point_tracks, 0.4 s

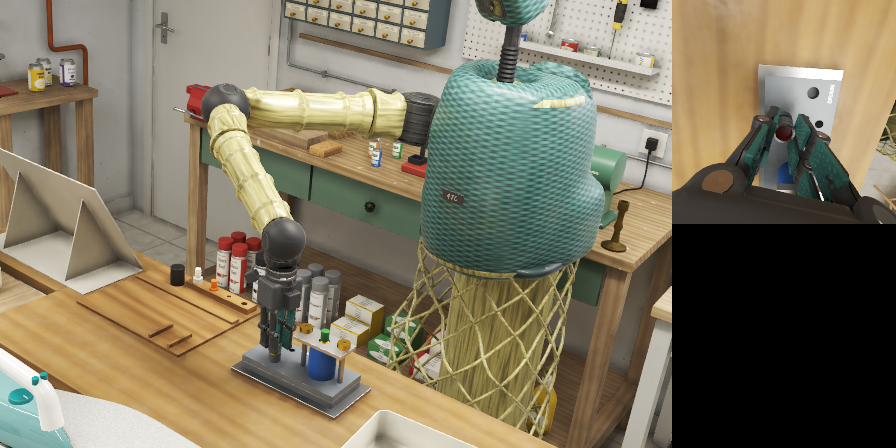R -126 242 1824, -9 91 39, 73 -20 65, 22. Camera 1042, 9 -91 -39
0: (279.0, 287.8, 1.776)
1: (267.2, 341.3, 1.810)
2: (282.8, 335.5, 1.837)

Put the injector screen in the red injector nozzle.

0: (278.6, 290.5, 1.779)
1: (267.9, 343.5, 1.814)
2: (281.4, 338.5, 1.838)
